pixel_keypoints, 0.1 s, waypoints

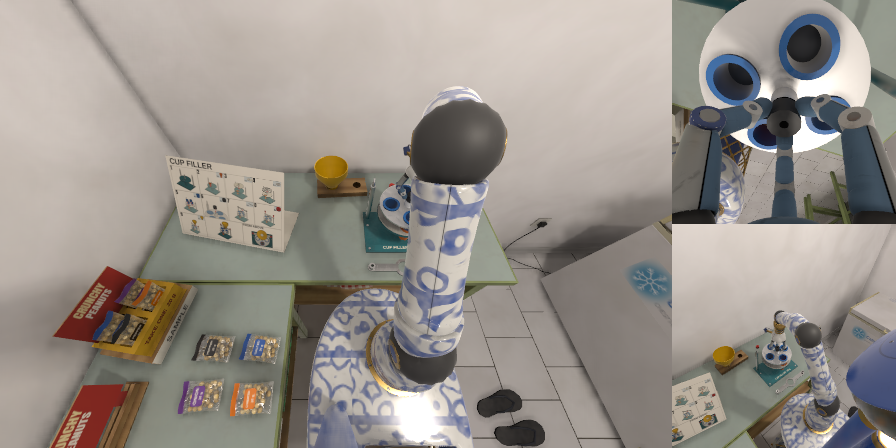R 247 -90 729, -1 57 82, 99 11 -7, 25, tips 0 -21 146, 18 10 146, -17 11 146. Base. Camera 756, 0 -57 -82

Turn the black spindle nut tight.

R587415499569455502578459497t500510495i483493492m515488492 B500500500
